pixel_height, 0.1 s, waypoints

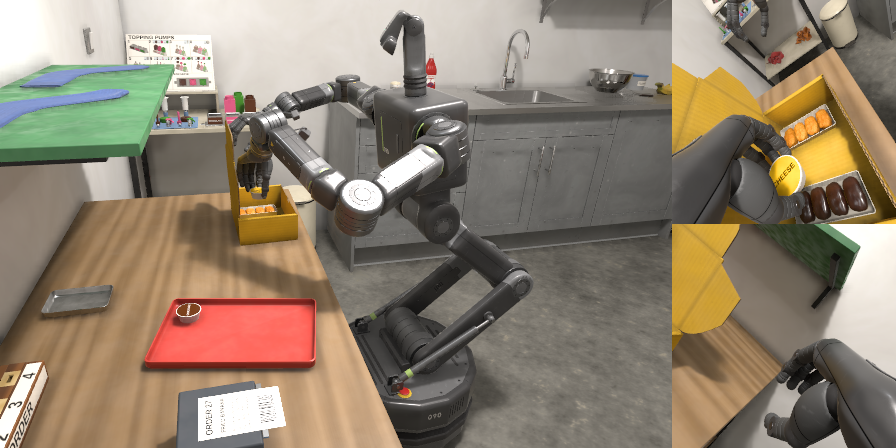R -306 443 1576, -43 85 -31, -68 -53 -51, 36, tips 15 21 124, 21 72 125, 4 73 125, -13 73 121, -28 75 109. L -192 468 1229, -4 100 -3, 45 -1 -89, 42, tips 15 -18 124, 22 -74 125, 4 -76 125, -12 -69 122, -28 -71 109. Base. Camera 595, 1 42 91, 100 -2 0

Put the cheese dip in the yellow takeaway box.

R240144152501500499501t500499500i500501500m500500500r500500500l501500500 L253191105500520501485t500494500i500502500m500503499r500500500l500500500 B500500500
